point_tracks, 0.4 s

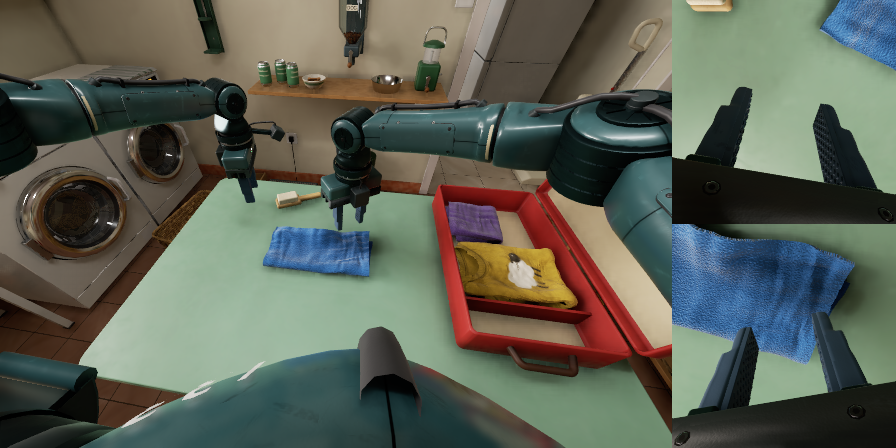R 29 -9 562, -1 69 72, 90 -31 30, 41. L -204 -82 608, -1 70 72, 10 71 -69, 47. Base. Head 9 46. Camera 506, 0 -70 -72
0: (350.8, 174.6, 0.475)
1: (335.7, 223.4, 0.553)
2: (360.0, 215.0, 0.571)
10: (236.8, 143.1, 0.522)
11: (248.4, 198.0, 0.585)
12: (252.0, 180.9, 0.631)
base: (0.000, 0.000, 0.000)
head: (0.149, 0.800)

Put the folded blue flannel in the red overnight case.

0: (335.8, 177.8, 0.476)
1: (320.6, 223.8, 0.558)
2: (349.4, 219.8, 0.567)
10: (235.9, 140.0, 0.519)
11: (248.5, 195.5, 0.582)
12: (250.6, 178.5, 0.628)
